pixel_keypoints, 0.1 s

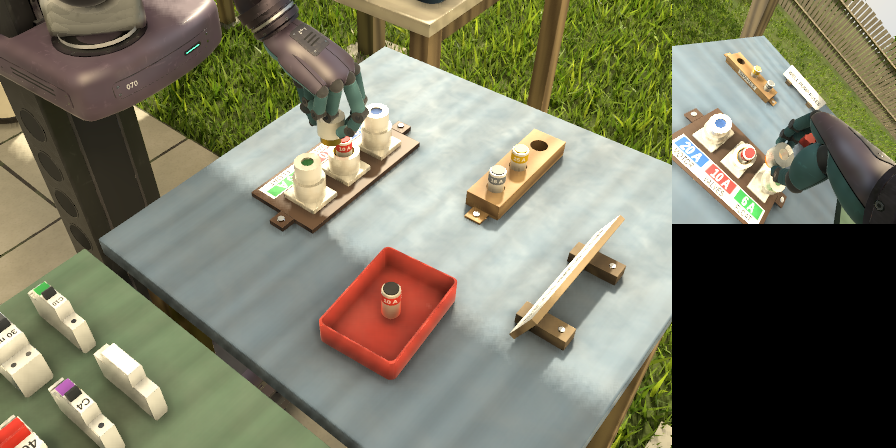R -7 -131 896, 4 71 70, 88 31 -36, 27, tips 14 25 124, 24 68 125, 6 67 124, -10 43 56, -22 41 51. Camera 659, -5 -71 -71

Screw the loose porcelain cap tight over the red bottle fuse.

R500206531491327523515334533t502517495i498489497m500494498r500500500l501499501
